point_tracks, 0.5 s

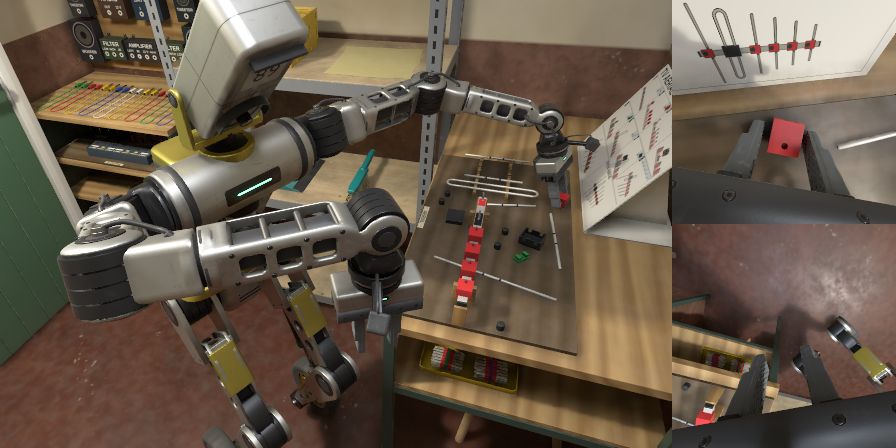R 57 162 660, 5 79 61, -98 15 -11, 35. L 559 -65 1179, 31 86 40, -63 50 -59, 42. Base. Camera 1547, -5 -79 -61
0: (375.3, 276.8, 0.587)
1: (394.2, 334.7, 0.664)
2: (356.3, 341.8, 0.657)
10: (552.4, 152.7, 1.131)
11: (554.2, 202.8, 1.160)
12: (562.8, 191.2, 1.197)
base: (0.000, 0.000, 0.000)

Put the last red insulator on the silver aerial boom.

0: (375.3, 276.8, 0.587)
1: (394.1, 334.7, 0.664)
2: (356.3, 341.8, 0.657)
10: (552.4, 153.0, 1.130)
11: (557.3, 199.1, 1.172)
12: (560.0, 195.4, 1.184)
